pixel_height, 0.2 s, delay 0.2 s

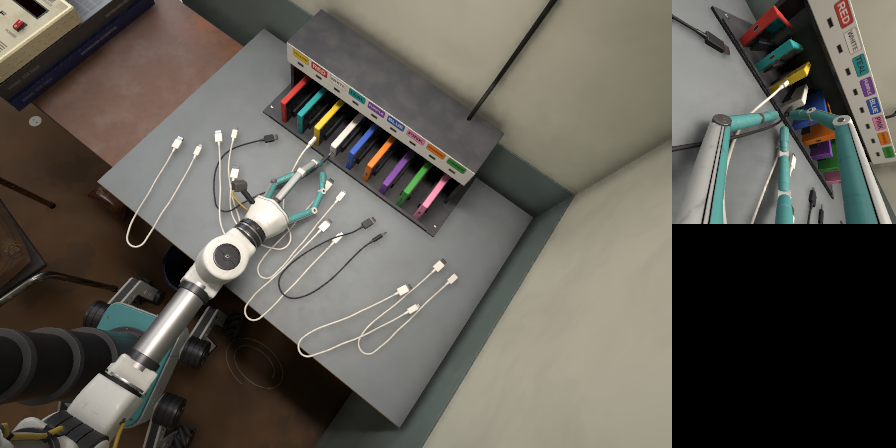R 26 813 387, 58 27 77, 77 -48 -42, 20, tips 0 -16 199, 14 8 199, -14 9 199. Base. Camera 841, 8 95 31, 100 -8 0

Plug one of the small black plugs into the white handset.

R316167029500500500495t500501500i500499500m501499500
